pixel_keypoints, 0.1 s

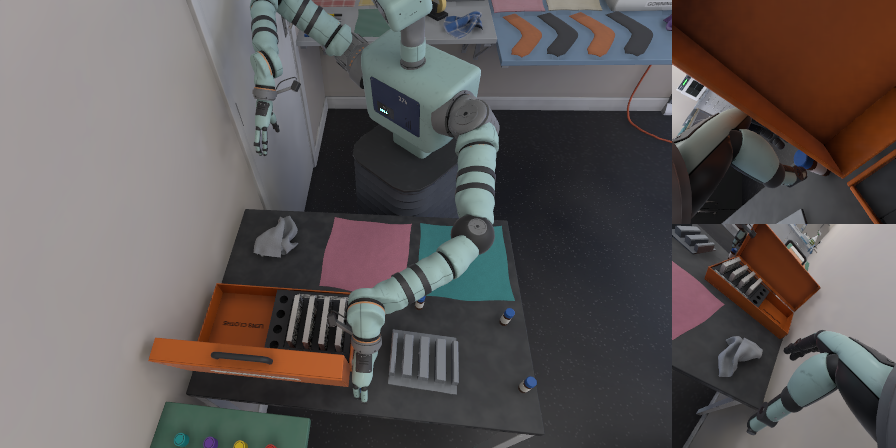R -189 -239 1109, 8 59 80, -31 78 -54, 81, tips 13 -10 103, 18 89 104, 3 90 105. L 57 362 875, 7 62 78, 7 -78 62, 36, tips 13 -16 105, 18 -64 105, 4 -64 105. Base. Camera 1010, -8 -59 -80

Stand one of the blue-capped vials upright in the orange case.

R424323500441358500427392500t500500500i500500500 L522709502524720499524753504t500500500i500501500 B500500500
